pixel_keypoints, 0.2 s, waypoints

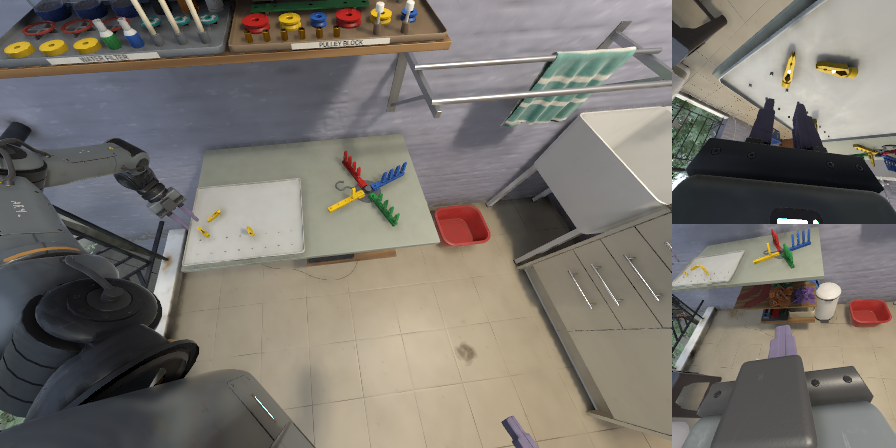R 348 399 442, -27 -57 77, 95 -27 14, 0. L -521 -8 800, 37 66 65, 60 -71 36, 28. Base. Camera 804, 0 -45 -89

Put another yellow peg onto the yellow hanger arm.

R742900497669803499678797499 L334469554366496549356509550 B500500500
